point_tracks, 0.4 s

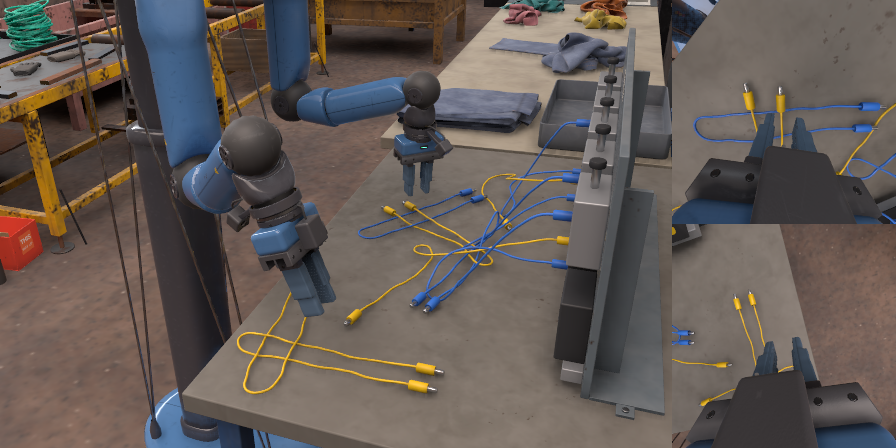R -24 102 916, 37 89 26, -45 42 -79, 24. L 176 -80 1497, 2 85 53, 95 -18 25, 27. Base. Camera 681, -4 -89 -46
0: (281.9, 218.9, 0.884)
1: (324.4, 291.2, 0.933)
2: (308.8, 307.9, 0.898)
10: (418.3, 135.9, 1.433)
11: (425.8, 184.5, 1.503)
12: (405.7, 188.1, 1.491)
base: (0.000, 0.000, 0.000)

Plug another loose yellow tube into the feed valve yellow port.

0: (282.0, 218.9, 0.884)
1: (324.5, 291.2, 0.933)
2: (308.9, 308.0, 0.898)
10: (417.2, 136.8, 1.435)
11: (423.8, 185.4, 1.505)
12: (404.1, 189.0, 1.492)
